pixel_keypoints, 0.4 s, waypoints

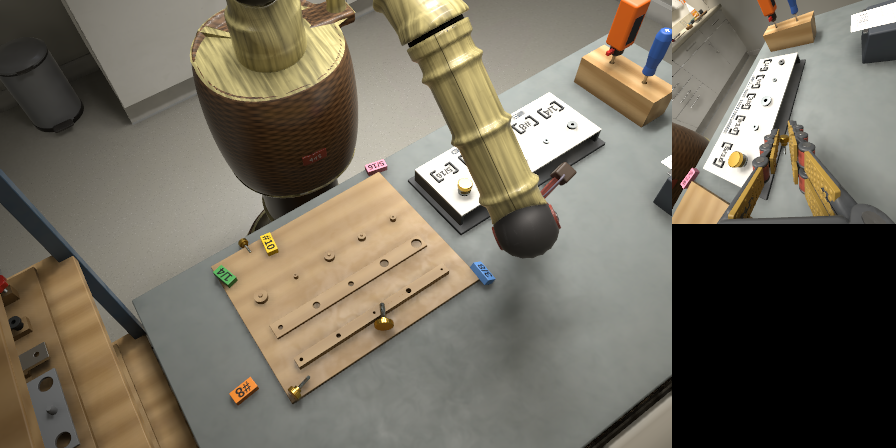R 339 -50 978, 31 -20 93, 76 63 -12, 14. Base. Camera 891, -9 -57 -81

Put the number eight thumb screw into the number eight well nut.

R699437573699386542709392543 B500500500
